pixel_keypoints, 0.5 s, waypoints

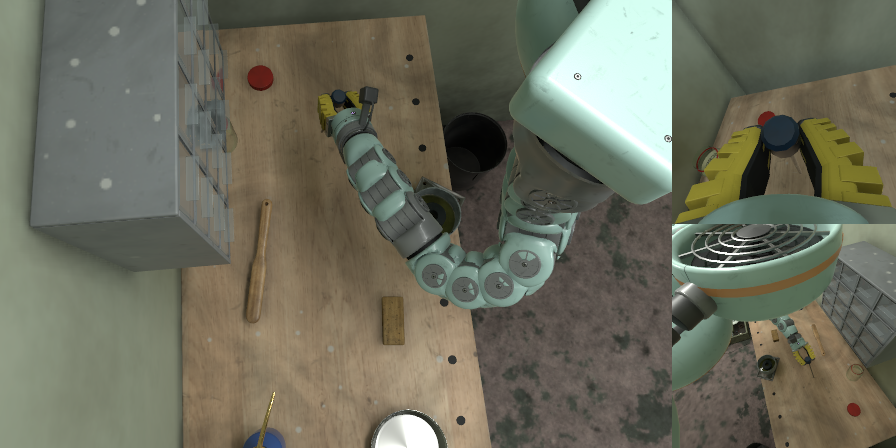R 3 -220 922, -29 -73 62, 95 -17 25, 23. Camera 1980, 1 -26 -97

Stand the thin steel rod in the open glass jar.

R497312561444268520453264527
